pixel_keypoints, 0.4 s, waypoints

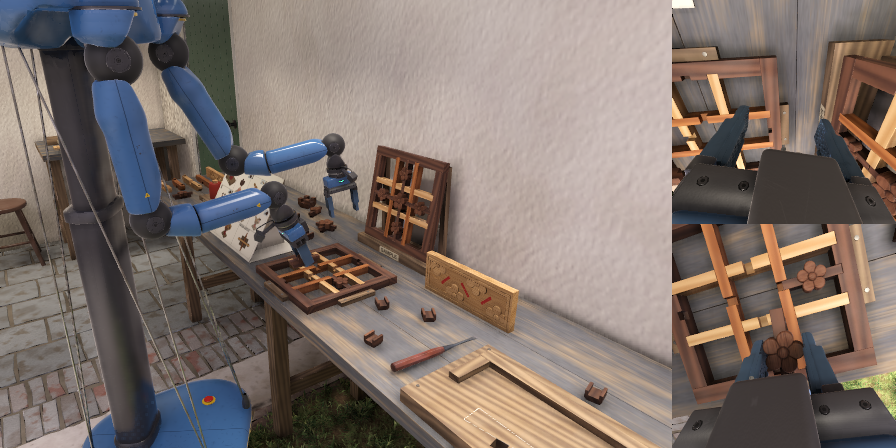R -92 98 1452, 34 79 51, 49 31 -81, 42. L 26 -48 1668, 15 91 37, 92 -27 29, 78. Base. Camera 714, -1 -93 -36

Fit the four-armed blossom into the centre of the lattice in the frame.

R447519523457560521466570528 L499416550517459551490468557 B500500500
